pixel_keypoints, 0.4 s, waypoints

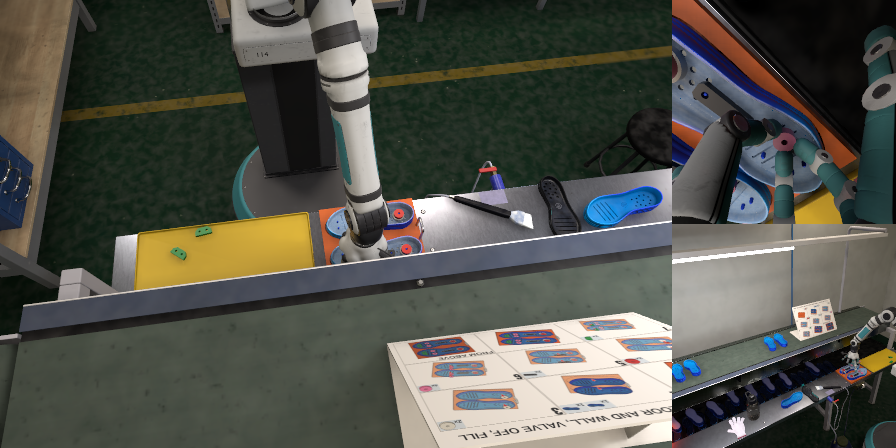R 60 90 1067, 0 43 90, -100 -1 1, 19, tips 0 -17 146, 100 -33 139, 10 14 146, -10 14 146, -101 -32 139. Base. Camera 1035, 0 -43 -90

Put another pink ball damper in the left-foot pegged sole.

R526524501533554501515553501t500499500i499500500m500501500r500501500l500500500
